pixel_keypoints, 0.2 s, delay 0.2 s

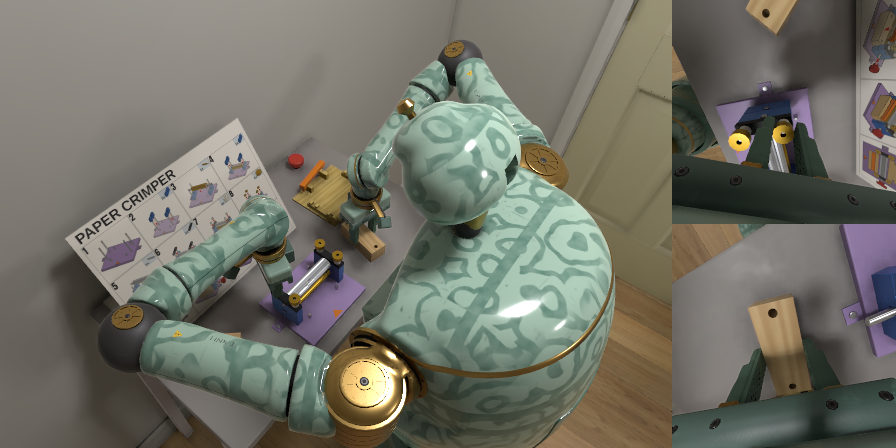R 64 21 1212, -1 63 78, -79 48 -39, 43. L -126 125 1043, 0 63 78, -45 -70 56, 24. Base. Camera 996, 1 -63 -78

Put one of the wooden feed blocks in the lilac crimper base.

R529463502534505500518521504 L432539502441583498434599505 B500500500
